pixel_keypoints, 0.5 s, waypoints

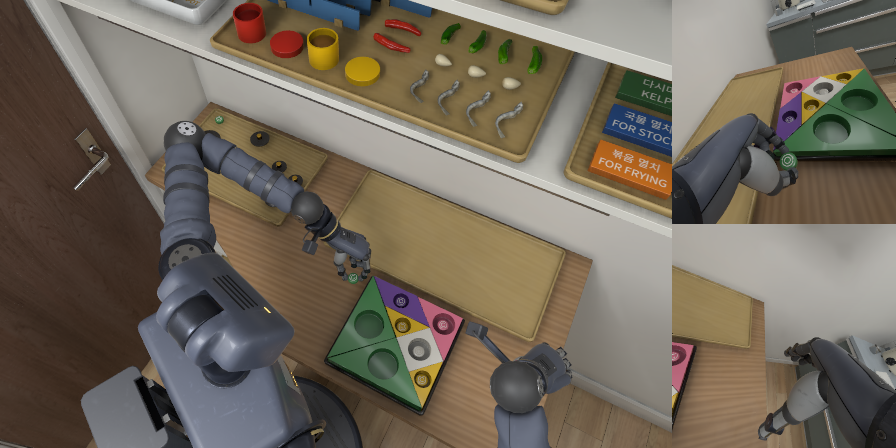R 348 276 948, 3 51 86, 84 -48 26, 96, tips 15 -12 123, 21 106 124, 4 106 125, -13 107 122, -28 104 102. L 43 127 1250, 3 76 65, -99 -5 10, 12, tips 16 -27 124, 15 -64 125, 6 -44 69, -10 -41 61, -21 -40 56. Base. Camera 2043, -3 -51 -86

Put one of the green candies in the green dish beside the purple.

R706692499663747500709695500t500500500 L540586467528632473535639470t500496499i501505499m500500501r500501500l500500500
